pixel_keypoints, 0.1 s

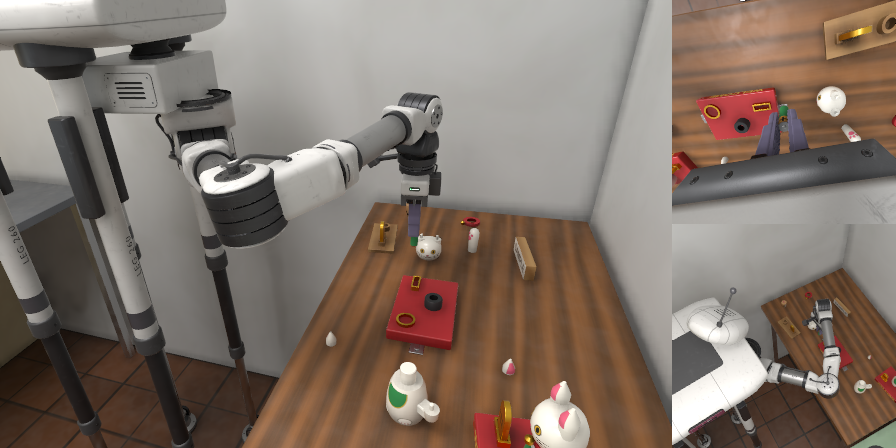R 153 8 844, 5 88 47, 21 -47 86, 12. Base. Camera 531, -4 -88 -47

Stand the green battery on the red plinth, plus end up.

R591437429588532439588523428 B500500500
